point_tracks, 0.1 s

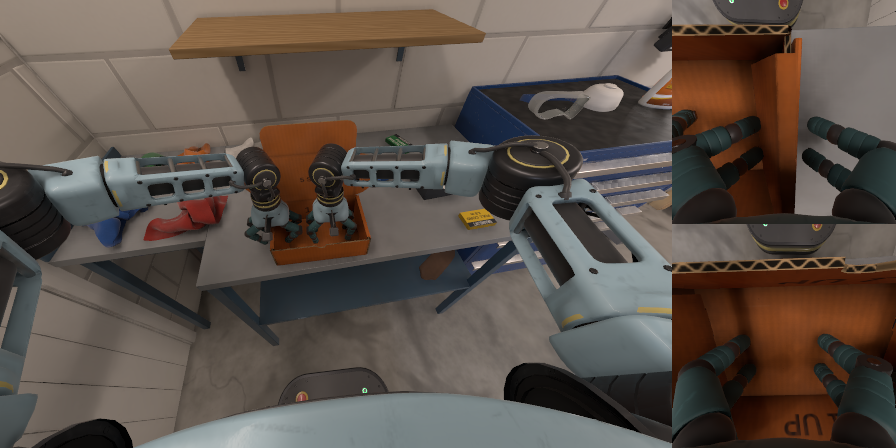R -13 23 611, 0 61 79, -99 10 -8, 69, tips 19 -42 130, 19 43 130, -19 42 131, -19 -40 131. L -156 35 598, -3 62 78, -99 7 -10, 41, tips 19 29 115, 19 -28 115, -19 -29 117, -19 26 115. Base. Head -6 52. Camera 512, 0 -62 -79
0: (329.3, 201.3, 0.516)
1: (346.3, 229.9, 0.614)
2: (313.8, 233.1, 0.607)
3: (0.019, -0.042, 0.130)
4: (0.019, 0.043, 0.130)
5: (-0.019, 0.042, 0.131)
6: (-0.019, -0.040, 0.131)
10: (267.7, 205.4, 0.504)
11: (265.0, 237.0, 0.595)
12: (288.3, 235.2, 0.601)
13: (0.019, 0.029, 0.115)
14: (0.019, -0.028, 0.115)
15: (-0.019, -0.029, 0.117)
16: (-0.019, 0.026, 0.115)
base: (0.000, 0.000, 0.000)
head: (-0.105, 0.908)

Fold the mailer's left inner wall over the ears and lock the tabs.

0: (330.1, 204.1, 0.524)
1: (347.1, 232.0, 0.622)
2: (314.2, 235.2, 0.616)
3: (0.019, -0.044, 0.131)
4: (0.019, 0.044, 0.131)
5: (-0.019, 0.045, 0.131)
6: (-0.019, -0.044, 0.131)
10: (268.3, 206.4, 0.508)
11: (266.2, 237.5, 0.599)
12: (286.9, 236.1, 0.605)
13: (0.019, 0.026, 0.113)
14: (0.019, -0.025, 0.114)
15: (-0.019, -0.026, 0.115)
16: (-0.019, 0.023, 0.113)
head: (-0.104, 0.907)
